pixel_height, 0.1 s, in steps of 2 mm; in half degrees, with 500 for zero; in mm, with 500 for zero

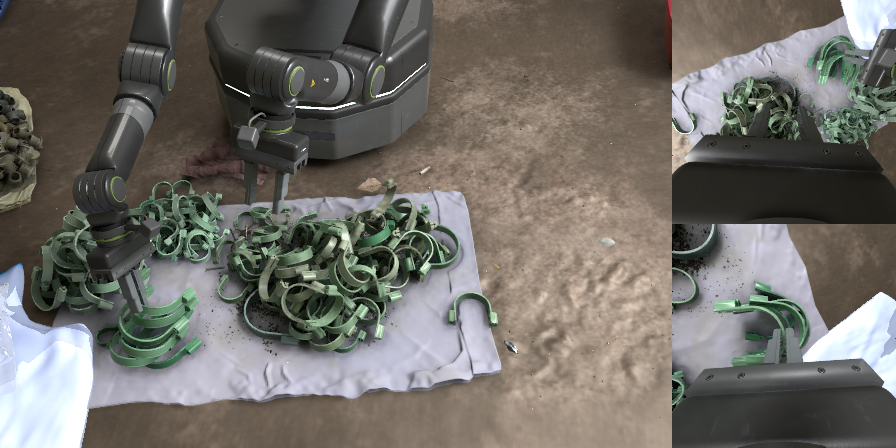R -395 932 705, 15 89 -42, -36 -35 -87, 6. L -155 749 761, -18 95 -26, -91 -7 40, 38. Camera 1038, -4 73 68, 100 5 0

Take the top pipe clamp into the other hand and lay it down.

R138291067502503498500 L262201144498502501500
